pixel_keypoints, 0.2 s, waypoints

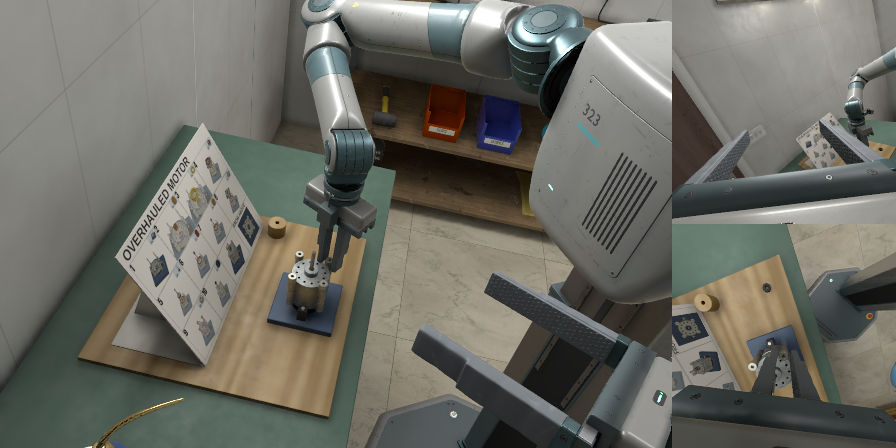R -12 69 1153, -13 72 68, 77 51 -39, 23. L 115 77 517, -76 -46 45, 60 -24 76, 128. Base. Camera 1783, 13 -72 -68

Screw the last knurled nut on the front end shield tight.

R501483500484545498503558503 L764755500664591500590681500 B500500500
